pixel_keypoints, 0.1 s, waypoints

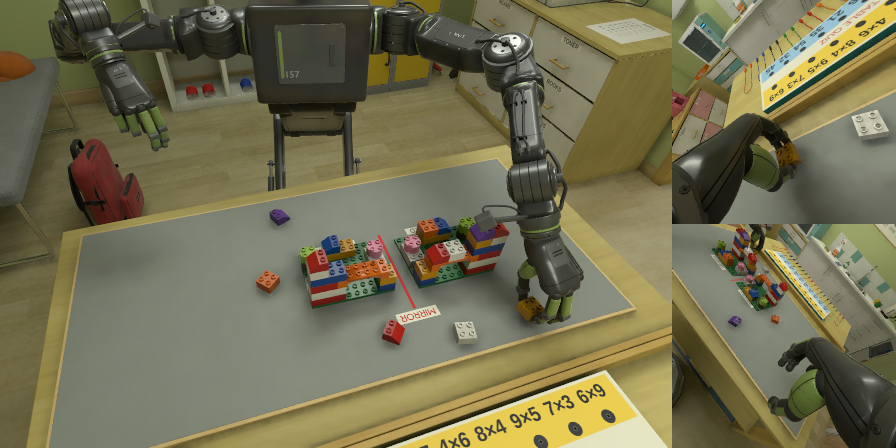R -356 -173 825, -1 69 73, 62 57 -53, 48, tips 15 15 124, 24 78 126, 6 78 125, -10 40 66, -22 39 60. L 342 143 744, 0 70 71, -43 -65 63, 25, tips 15 -28 124, 24 -68 125, 6 -69 125, -10 -41 57, -21 -41 52. Base. Camera 673, 1 -70 -71

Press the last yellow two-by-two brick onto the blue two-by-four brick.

R324304520334373520350401517t500500500i500500500m500500500r500500499l500500500 L694536479666595476677614488t504463483i497520493m499519492r499499499l500500500 B500499500
